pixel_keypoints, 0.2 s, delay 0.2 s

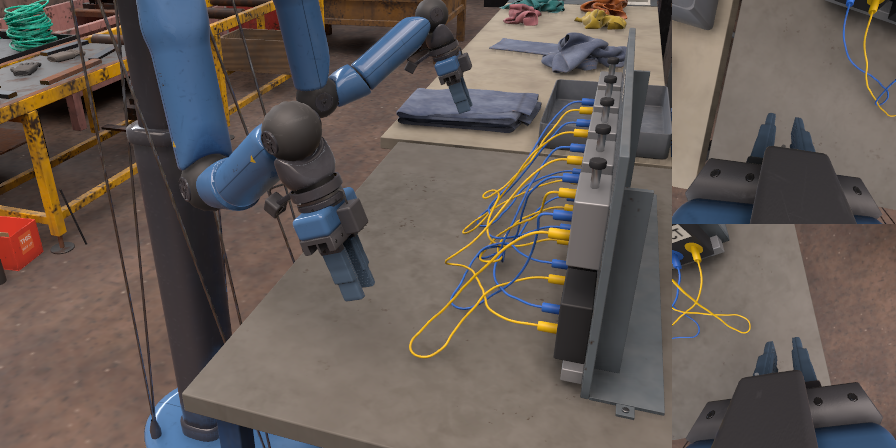R 29 81 921, 38 88 28, -43 43 -79, 24. L 305 -283 1635, 39 86 32, -29 45 -84, 24. Base. Camera 681, -4 -89 -46

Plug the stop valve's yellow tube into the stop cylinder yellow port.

R448493495491600494475625495 L609251500
